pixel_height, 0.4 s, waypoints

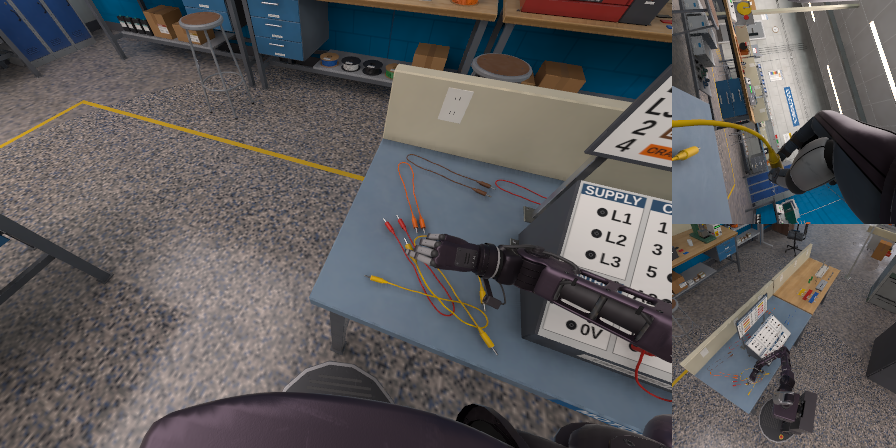R 161 461 254, -60 57 56, -78 -58 -25, 3, tips 12 28 104, 14 49 106, 6 38 52, -8 36 47, -18 35 42. Base. Head 6 55. Camera 581, 0 82 58, 100 0 0

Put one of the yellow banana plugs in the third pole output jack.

R414252122500500501497t502510497i501489497m500500500r500499500l500499501 B437459500
